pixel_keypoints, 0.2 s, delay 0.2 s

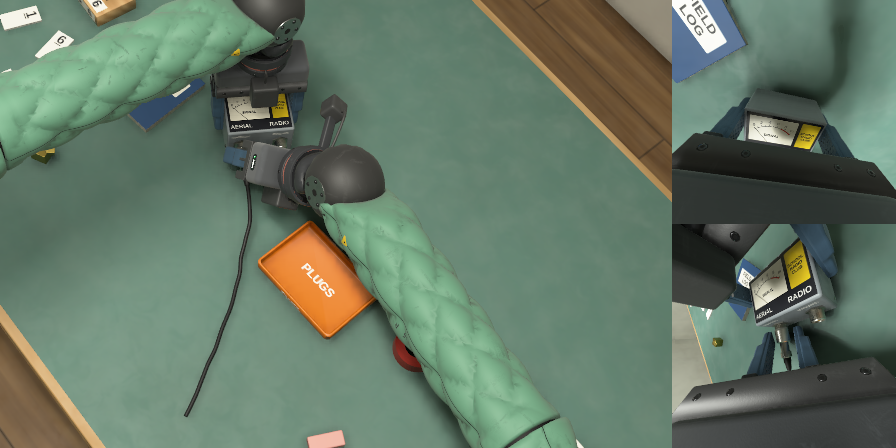R -114 -82 1315, -60 -18 78, 77 15 62, 28. L -103 -140 1345, -12 49 86, 98 -10 19, 85. Camera 1184, 13 -43 -89

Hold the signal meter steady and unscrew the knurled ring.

R484434522399391497421411504 L425250501455334500383342501
